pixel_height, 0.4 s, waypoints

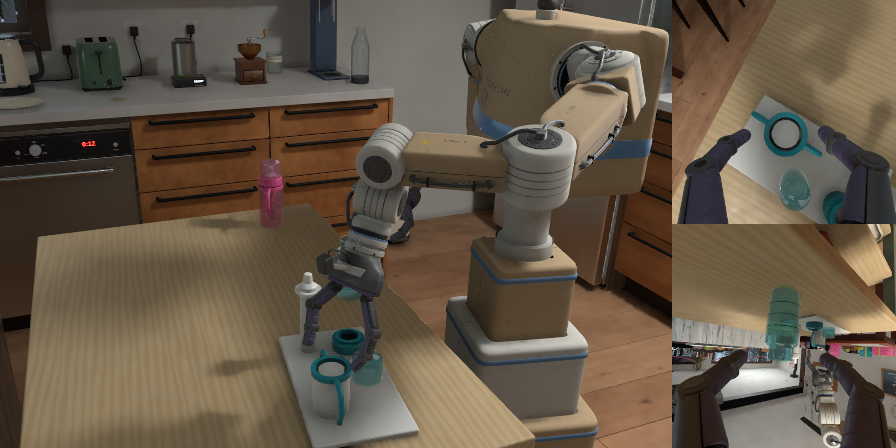R 84 537 1268, -52 41 -75, 83 5 -55, 84, tips 0 -51 146, 0 50 147. L 0 543 829, -29 90 -31, -74 0 68, 78, tips 0 48 146, 0 -47 147. Base. Camera 659, 0 38 92, 100 -1 0

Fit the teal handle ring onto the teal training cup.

R367245094502510491501t500499500i500501500 L332348115500500500501t500500500i500499500 B500500500
